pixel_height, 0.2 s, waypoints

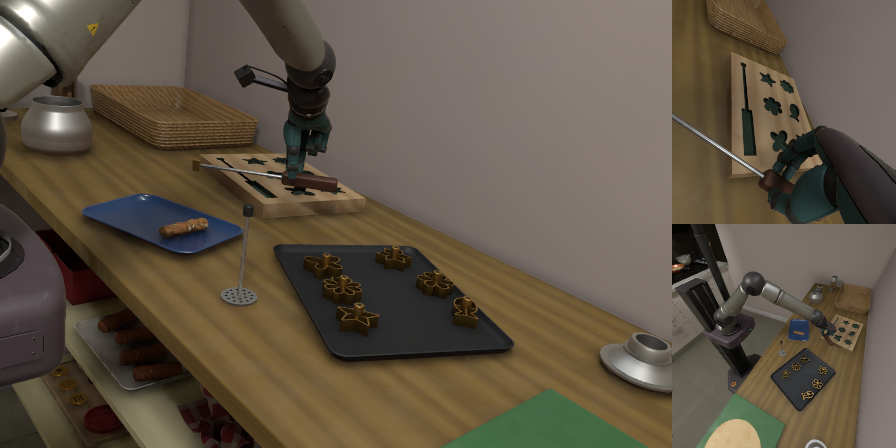R -29 309 1092, 2 100 3, 4 -4 100, 17, tips 16 30 124, 24 62 125, 6 62 125, -10 43 55, -22 42 50. Base. Camera 412, 5 34 94, 99 -15 0

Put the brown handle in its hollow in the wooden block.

R287165103501525499485t502516496i499492498m500493497r500500500l501499501 B500500500
